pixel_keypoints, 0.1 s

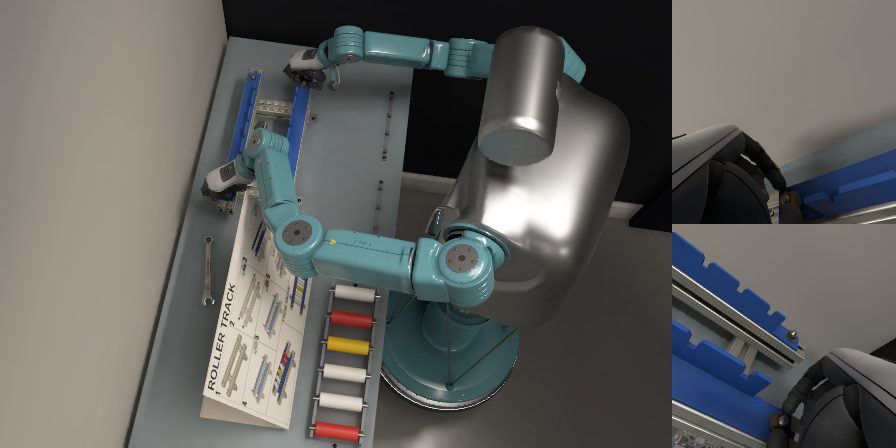R -79 -353 1821, -3 41 91, -92 -37 14, 10, tips 17 29 106, 18 63 108, 7 44 66. L -254 -69 1677, -4 42 91, 96 -24 15, 9, tips 18 -30 106, 18 -63 108, 7 -43 69. Base. Camera 2365, 4 -42 -91

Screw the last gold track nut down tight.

R467245500471290501463291498t500500500i500500500m500500506 L386417500396453500387457500t499499500i500500500m500500504 B500500500
